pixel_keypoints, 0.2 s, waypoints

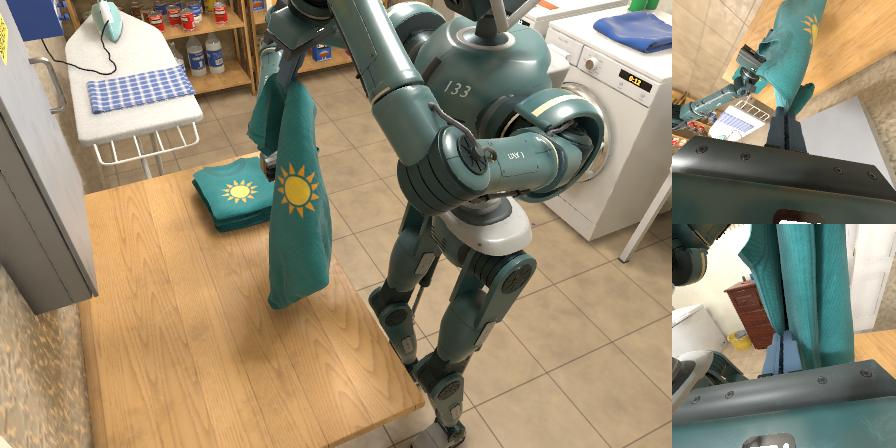R -51 -69 1012, 50 68 -54, -87 33 -37, 2. L -75 -228 786, -34 49 80, -58 56 -59, 3. Base. Camera 928, 0 -74 -68

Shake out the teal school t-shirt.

R447392499478445499470448501 L473181500445283498456272501 B500500500
